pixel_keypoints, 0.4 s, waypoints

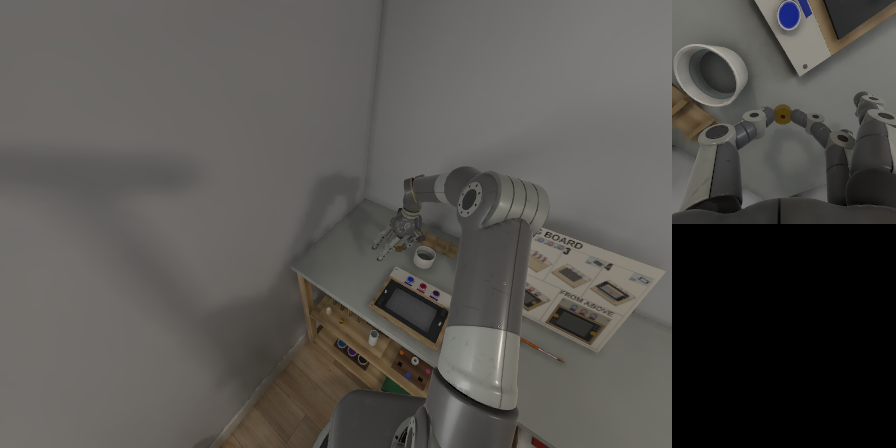R 258 92 967, -2 73 68, -96 17 -22, 19, tips 0 -24 175, 30 99 175, 0 19 177, -30 95 176. Base. Camera 807, 0 -73 -68

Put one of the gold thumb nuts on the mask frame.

R563528408559560413553562416t500513496i500500500m500482492r500500500 B500500500
